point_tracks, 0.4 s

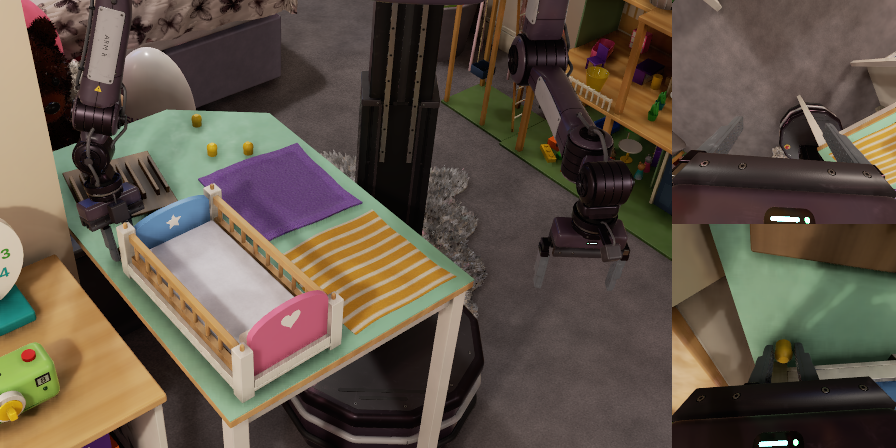R -409 51 1752, 16 87 46, 77 -40 50, 28. L 398 94 1517, -5 75 66, -100 -4 -3, 110. Base. Camera 1964, 4 -75 -66
0: (106.0, 194.0, 1.696)
1: (111.9, 254.5, 1.740)
2: (133.8, 244.2, 1.763)
10: (590.0, 225.7, 1.438)
11: (534.7, 278.1, 1.516)
12: (612.0, 280.9, 1.519)
base: (0.000, 0.000, 0.000)

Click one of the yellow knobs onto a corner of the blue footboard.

0: (105.7, 192.3, 1.693)
1: (117.9, 249.9, 1.743)
2: (127.3, 245.5, 1.754)
10: (590.1, 225.7, 1.438)
11: (534.8, 278.1, 1.516)
12: (612.1, 281.0, 1.519)
